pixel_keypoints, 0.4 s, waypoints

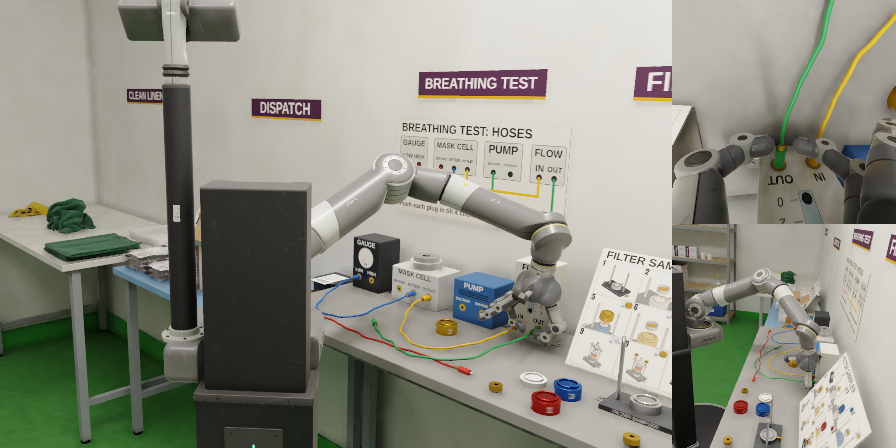R 488 277 1612, -6 92 39, -72 -31 62, 21, tips 0 -23 158, 30 120 161, 0 21 160, -30 125 157. Base. Camera 616, 1 -98 -19

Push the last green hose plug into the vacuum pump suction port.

R699595499699663497682652500t500500500i500502498m500500500r500500500 B500500500
